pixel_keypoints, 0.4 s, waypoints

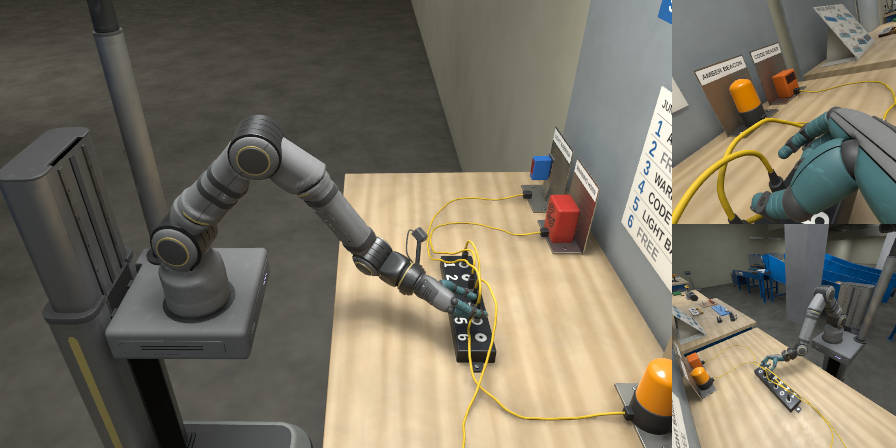R 265 152 1018, 91 25 32, 16 50 -85, 25, tips 12 13 105, 12 66 105, 6 37 62. Base. Camera 773, -4 -83 -55

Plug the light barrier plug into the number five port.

R531567473585576476593601471t500500500i500500500m500500500 B500500500
